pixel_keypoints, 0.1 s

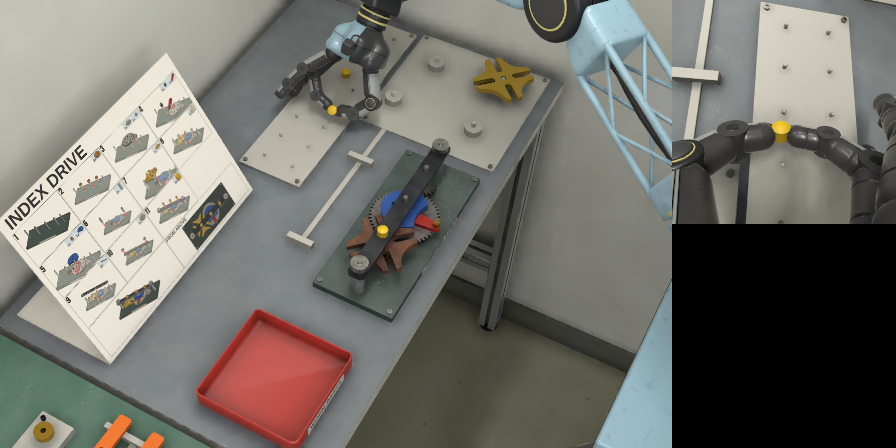R -9 -215 1916, -40 86 31, -85 -48 21, 10, tips 0 -20 157, 30 95 176, 0 13 159, -30 94 176. Base. Camera 1371, 0 -63 -78

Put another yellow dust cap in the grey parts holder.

R523248516498336502489329501t500506497i500500500m500491496r500500500 B500500500
